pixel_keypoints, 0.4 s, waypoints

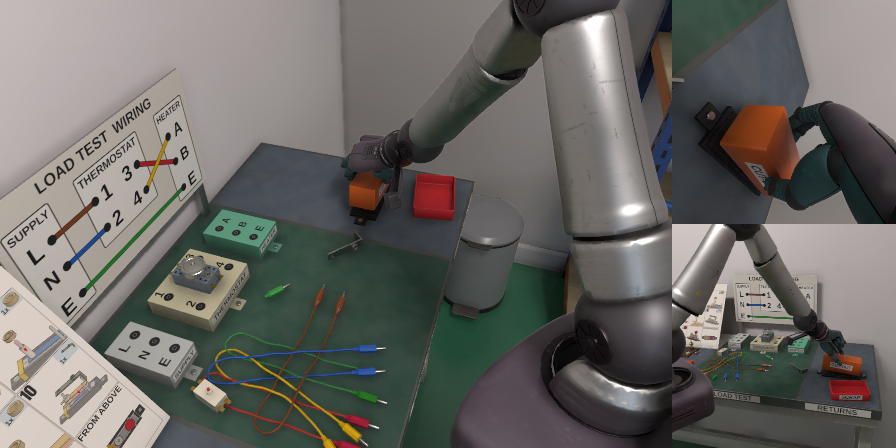R 78 -97 1041, 24 24 94, -93 -21 29, 48, tips 15 21 124, 24 84 125, 7 84 125, -10 43 56, -22 42 51. Camera 696, -4 -74 -67

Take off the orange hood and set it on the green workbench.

R525377477549415482524408478t505549477i498472495m499472492r500500500l500500500
